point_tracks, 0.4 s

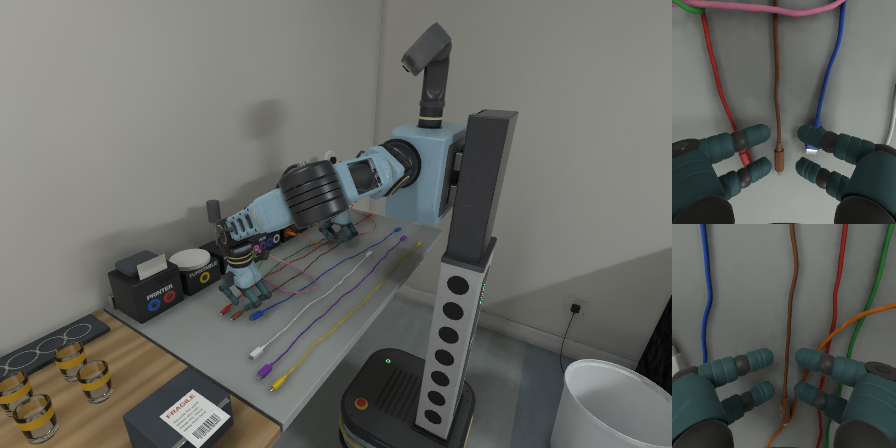R 6 69 1231, -6 94 34, -85 -22 48, 18, tips 19 -16 109, 19 17 109, -19 17 109, -19 -17 109. L -226 209 885, 1 89 45, 84 24 -49, 22, tips 19 19 109, 19 -19 109, -19 -20 109, -19 19 109. Base. Camera 566, 2 -92 -40
0: (338.7, 210.3, 1.190)
1: (341.2, 243.7, 1.222)
2: (332.3, 241.1, 1.240)
3: (0.019, -0.016, 0.109)
4: (0.019, 0.017, 0.109)
5: (-0.019, 0.017, 0.109)
6: (-0.019, -0.017, 0.109)
10: (240.4, 265.6, 0.831)
11: (252.7, 307.9, 0.875)
12: (241.0, 302.0, 0.895)
13: (0.019, 0.019, 0.109)
14: (0.019, -0.019, 0.109)
15: (-0.019, -0.020, 0.109)
16: (-0.019, 0.019, 0.109)
base: (0.000, 0.000, 0.000)

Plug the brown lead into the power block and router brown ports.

0: (340.6, 214.5, 1.211)
1: (342.4, 247.1, 1.244)
2: (335.0, 244.9, 1.259)
3: (0.019, -0.014, 0.109)
4: (0.019, 0.015, 0.110)
5: (-0.019, 0.014, 0.109)
6: (-0.019, -0.014, 0.109)
10: (237.4, 272.2, 0.835)
11: (248.8, 313.3, 0.881)
12: (239.1, 308.5, 0.898)
13: (0.019, 0.015, 0.107)
14: (0.019, -0.013, 0.106)
15: (-0.019, -0.014, 0.106)
16: (-0.019, 0.013, 0.106)
